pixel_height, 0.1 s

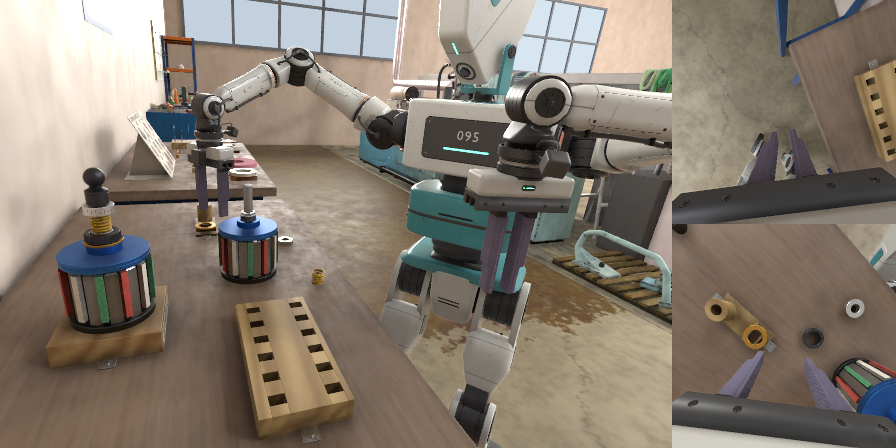R -307 325 984, 1 100 -1, 81 -1 -59, 73. L 256 262 516, 0 100 0, -100 0 -8, 22. Base. Camera 419, 2 33 94, 100 -6 0

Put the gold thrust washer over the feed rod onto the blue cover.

R207210074501541500500 L496282157500500500500 B500500500
